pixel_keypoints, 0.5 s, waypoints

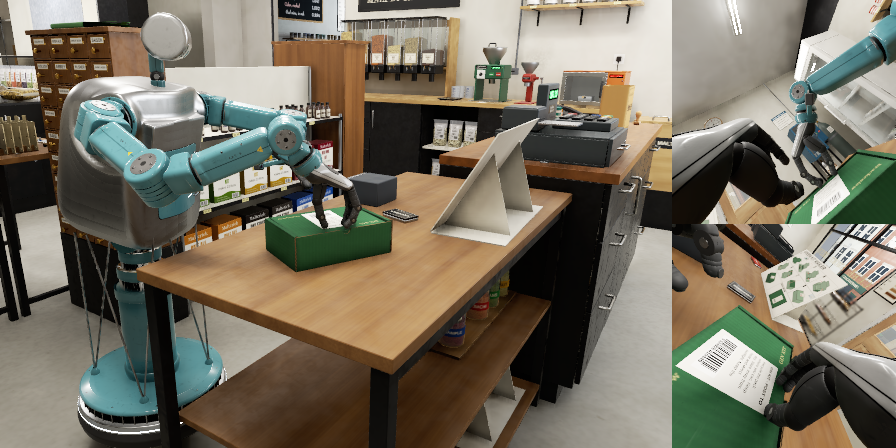R -2 -5 1142, 2 95 30, 95 -11 28, 30, tips 16 25 124, 21 70 126, 4 70 126. L -63 -112 1260, 35 78 -52, -26 61 75, 17, tips 15 -23 125, 15 -68 125, 7 -43 74. Base. Camera 425, 0 -95 -30

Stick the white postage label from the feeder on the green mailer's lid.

R497416499486500498510495500t496497500i499500500m500500500 L455351497470408494472395499t500497499i500500500m500500500 B500500500
